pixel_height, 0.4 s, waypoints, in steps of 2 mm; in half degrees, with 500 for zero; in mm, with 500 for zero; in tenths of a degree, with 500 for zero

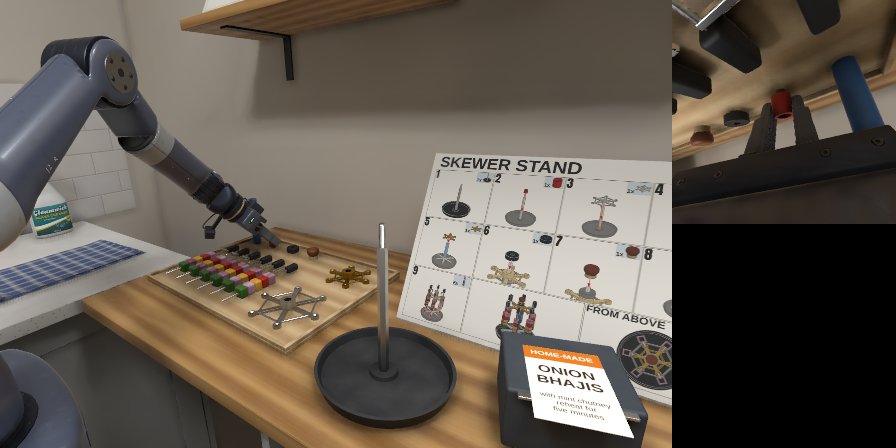R -180 326 932, 56 74 38, -56 0 83, 20. Base. Camera 1272, -1 30 95, 100 5 0

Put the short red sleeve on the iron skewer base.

R276222504500520500490 B500500500
